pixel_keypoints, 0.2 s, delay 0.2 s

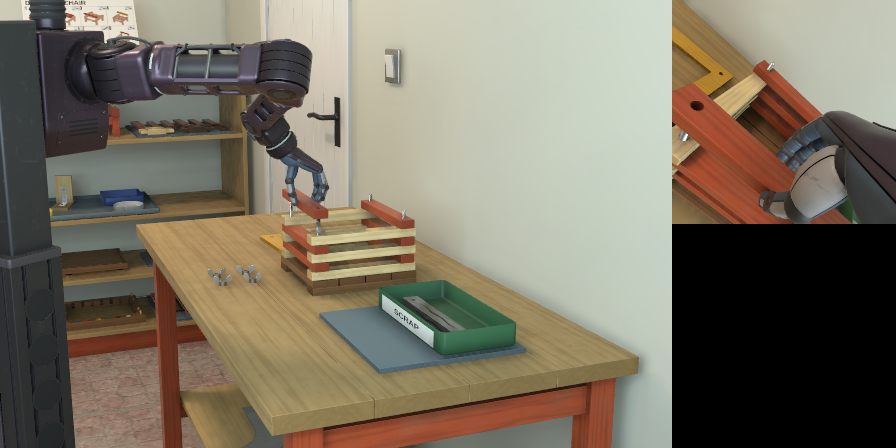R -64 -50 1862, -2 97 25, 93 -8 36, 25, tips 13 20 105, 18 58 106, 3 58 105, -11 58 103, -23 54 92. Base. Camera 544, -1 -97 -23

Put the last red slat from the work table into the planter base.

R468383501462469502475468500t500511497i500493498m500496499r500499500l500500500 B500500500
